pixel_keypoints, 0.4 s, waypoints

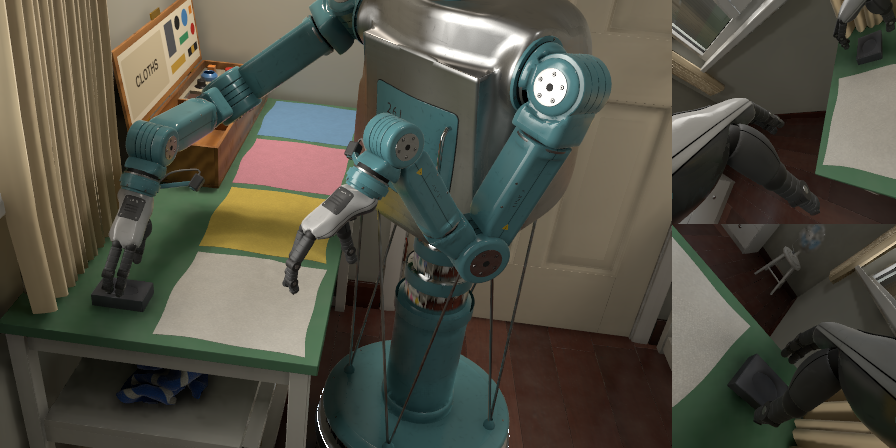R -352 81 1198, -24 82 52, -13 51 -85, 78, tips 15 0 125, 21 93 126, 4 93 126. L -21 68 1074, -7 85 52, 77 -28 57, 96, tips 15 12 123, 21 -106 124, 4 -106 125. Base. Camera 1493, 7 -85 -52

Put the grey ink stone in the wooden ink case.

R298491505300556502281602507t500504500i500496500m500495500 L490463500514548500454584500 B500500500
